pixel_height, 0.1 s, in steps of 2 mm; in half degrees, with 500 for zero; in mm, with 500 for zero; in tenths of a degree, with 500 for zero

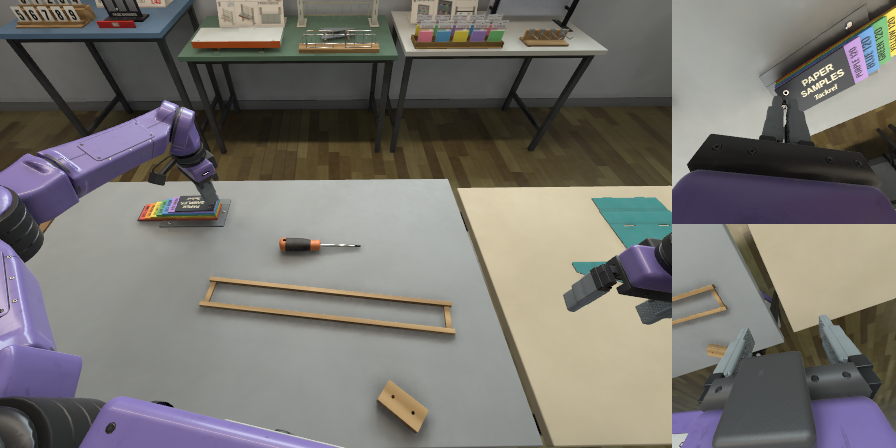R 416 430 180, 0 100 0, 98 0 -19, 94. L -325 555 528, 0 100 0, -74 0 67, 10. Base. Camera 1450, 0 79 62, 100 0 0

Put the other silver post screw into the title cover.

R609305510 L208196447500500500491
